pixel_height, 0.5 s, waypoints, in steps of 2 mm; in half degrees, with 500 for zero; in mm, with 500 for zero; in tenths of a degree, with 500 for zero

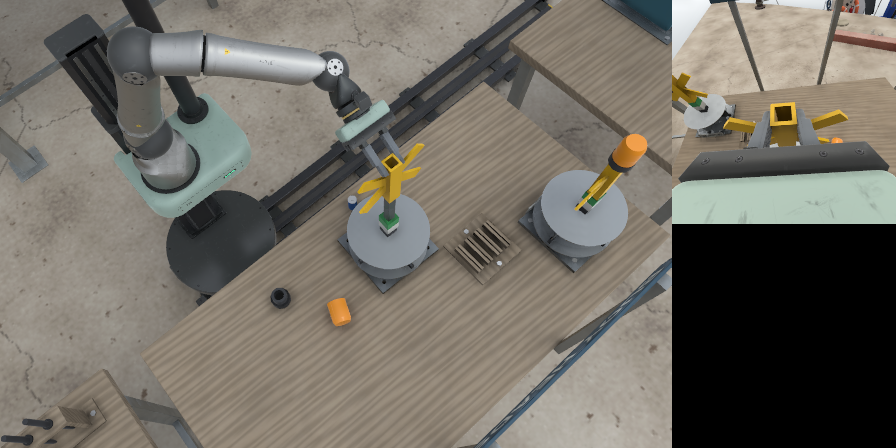R 45 1015 560, 52 53 -66, -79 0 -62, 32. Base. Camera 2178, -6 92 39, 100 7 0

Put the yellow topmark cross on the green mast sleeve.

R389187528500500500490 B500500500
